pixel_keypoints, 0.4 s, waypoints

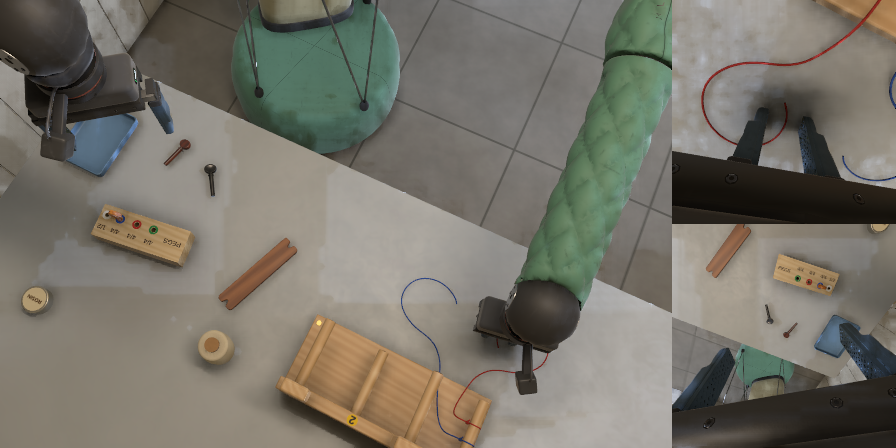R -268 -114 741, 1 31 95, -98 19 -5, 110. L 261 175 953, 1 32 95, -95 -28 10, 33. Camera 974, -1 -32 -95

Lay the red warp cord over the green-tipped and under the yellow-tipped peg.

R242281500335346500230375500 L684644500656660498669665502
